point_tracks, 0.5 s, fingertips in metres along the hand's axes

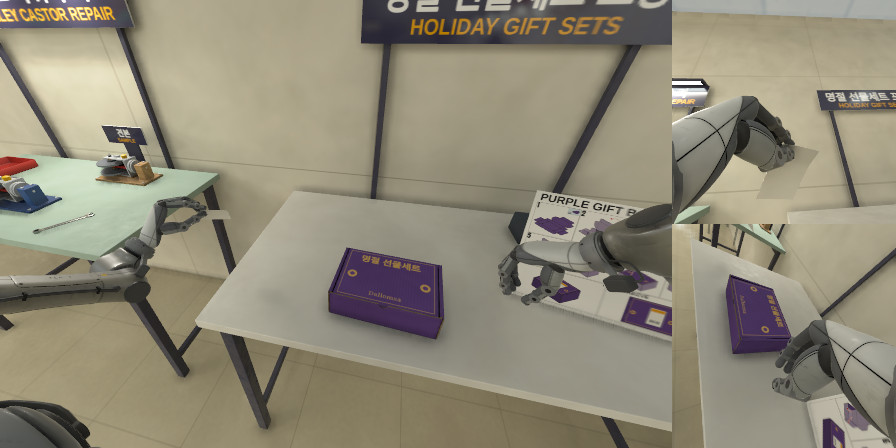R 368 139 533, 0 82 57, -54 -48 69, 16, tips 16 34 134, 25 66 135, 6 67 135, -11 67 132. L -367 -35 714, 73 -22 65, 14 98 17, 0, tips 17 -43 134, 25 -57 135, 6 -54 135, -11 -55 131. Base. Head 23 34. Camera 1404, 0 -82 -57
0: (544.2, 245.7, 0.465)
1: (526.7, 297.7, 0.520)
2: (508.4, 285.9, 0.545)
3 thumb: (0.016, 0.034, 0.134)
4 index: (0.025, 0.066, 0.135)
5 middle: (0.006, 0.067, 0.135)
6 ring: (-0.011, 0.067, 0.132)
10: (146.4, 219.3, 0.635)
11: (200.2, 213.7, 0.715)
12: (198.5, 206.4, 0.712)
13 thumb: (0.017, -0.043, 0.134)
14 index: (0.025, -0.057, 0.135)
15 middle: (0.006, -0.054, 0.135)
16 ring: (-0.011, -0.055, 0.131)
base: (0.000, 0.000, 0.000)
head: (0.401, 0.600)

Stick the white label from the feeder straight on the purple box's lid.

0: (544.4, 245.8, 0.465)
1: (526.9, 297.8, 0.521)
2: (508.4, 285.9, 0.546)
10: (146.9, 219.3, 0.636)
11: (200.5, 213.7, 0.716)
12: (198.8, 206.4, 0.713)
13 thumb: (0.014, -0.049, 0.132)
14 index: (0.024, -0.055, 0.135)
15 middle: (0.006, -0.053, 0.134)
base: (-0.034, 0.024, 0.065)
